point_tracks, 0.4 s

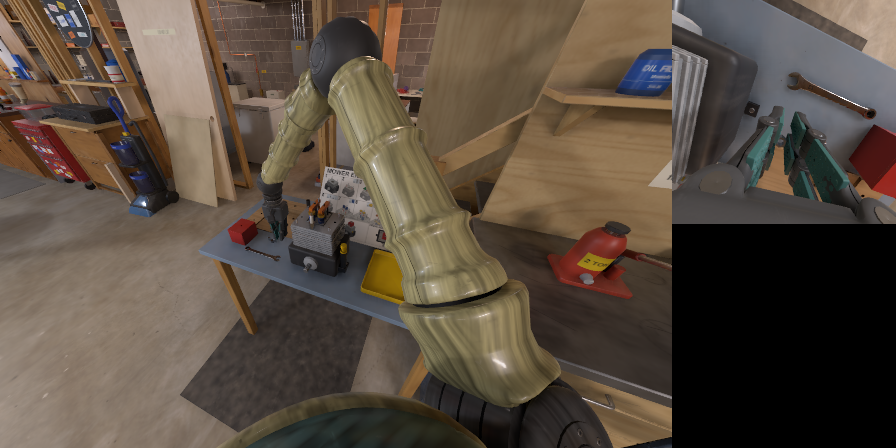R -225 38 907, 0 79 62, -96 -17 22, 12. Base. Head -32 38. Camera 683, 0 -79 -62
0: (274.5, 207.9, 0.833)
1: (283.2, 233.1, 0.904)
2: (276.0, 231.7, 0.911)
base: (0.000, 0.000, 0.000)
head: (-0.560, 0.663)

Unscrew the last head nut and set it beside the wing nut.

0: (275.0, 222.4, 0.876)
1: (282.7, 245.6, 0.946)
2: (276.8, 243.8, 0.954)
head: (-0.557, 0.662)
